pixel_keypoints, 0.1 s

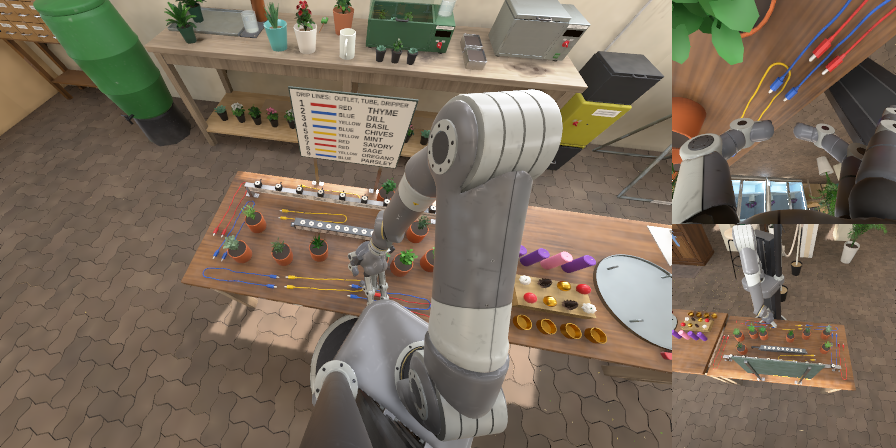R 81 202 819, -27 71 66, 47 69 -55, 24, tips 0 -25 158, 30 125 157, 0 22 160, -30 124 157. Base. Head 35 61. Camera 925, 0 -49 -87

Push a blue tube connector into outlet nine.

R535554507518572513524592504t500499500i500500500m500500500r500500500
